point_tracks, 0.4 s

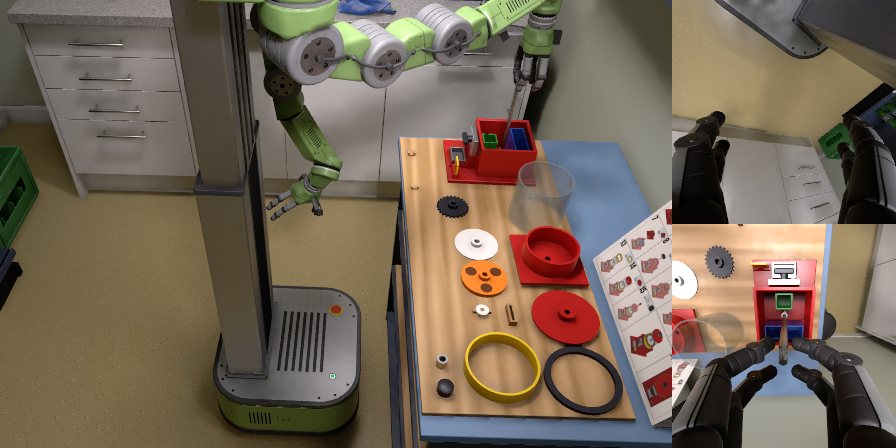R 462 -345 1533, -1 72 69, 3 -69 72, 17, tips 18 -17 147, 18 17 146, -18 16 146, -18 -16 146. L -136 -49 1977, -44 44 79, -82 17 -55, 126, tips 18 74 147, 18 -74 147, -18 -74 147, -18 74 147. Base. Camera 1939, 1 -71 -70
0: (536.5, 35.3, 1.450)
1: (526.5, 85.1, 1.520)
2: (523.6, 77.0, 1.546)
3: (0.018, -0.017, 0.147)
4: (0.018, 0.017, 0.146)
5: (-0.018, 0.016, 0.146)
6: (-0.018, -0.016, 0.146)
10: (307.1, 189.0, 1.883)
11: (271.3, 211.0, 1.937)
12: (311.2, 203.6, 2.017)
13: (0.018, 0.074, 0.147)
14: (0.018, -0.074, 0.147)
15: (-0.018, -0.074, 0.147)
16: (-0.018, 0.074, 0.147)
base: (0.000, 0.000, 0.000)

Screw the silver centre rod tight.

0: (532.7, 31.8, 1.459)
1: (526.8, 79.5, 1.536)
2: (516.1, 75.3, 1.549)
3: (0.018, -0.011, 0.146)
4: (0.018, 0.013, 0.146)
5: (-0.018, 0.012, 0.146)
6: (-0.018, -0.012, 0.146)
10: (307.1, 189.0, 1.883)
11: (271.3, 211.1, 1.937)
12: (311.1, 203.7, 2.017)
